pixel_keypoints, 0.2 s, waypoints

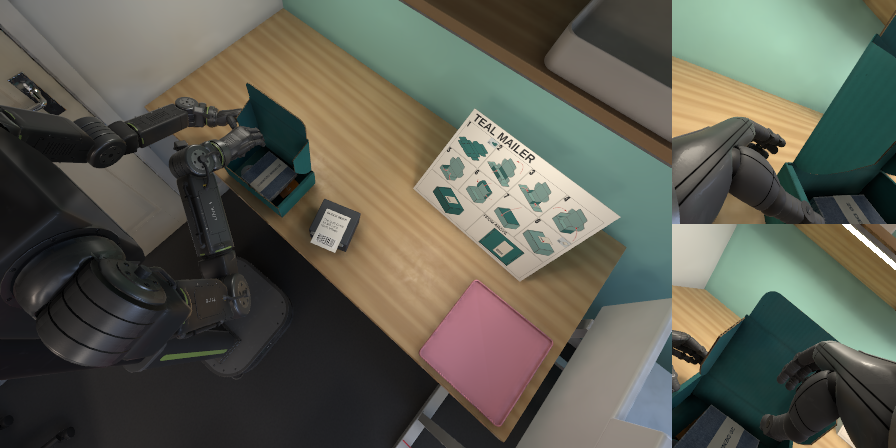R -233 -206 838, 13 3 99, 61 -79 -6, 37, tips 13 15 104, 18 64 105, 4 65 105, -11 66 102, -23 67 92. L -270 -297 1022, 71 69 15, -64 72 -27, 80, tips 18 8 104, 18 -85 106, 4 -85 105, -11 -85 102, -23 -85 87. Base. Camera 1736, 1 -34 -94

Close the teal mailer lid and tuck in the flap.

R387322432408357441417338439t500505499i500498500m500498500r500499500l500499500 L388323503407377507426351501t474494497i500501500m500500500r500500500l500501500 B500500500
